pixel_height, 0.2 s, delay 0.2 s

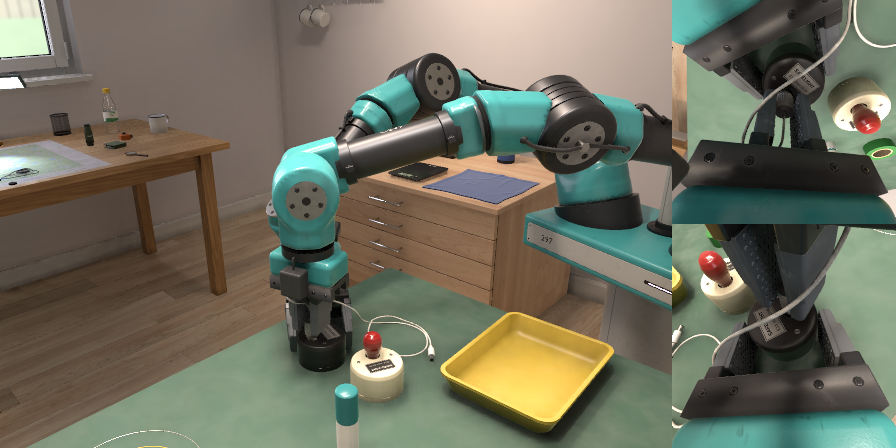R -36 448 702, 9 36 -93, -100 0 -10, 69. L -47 405 677, -1 100 1, 88 1 -48, 19. Camera 474, -1 36 93, 100 3 0

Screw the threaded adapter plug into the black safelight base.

R320334027500500500487 L310318070500533500494
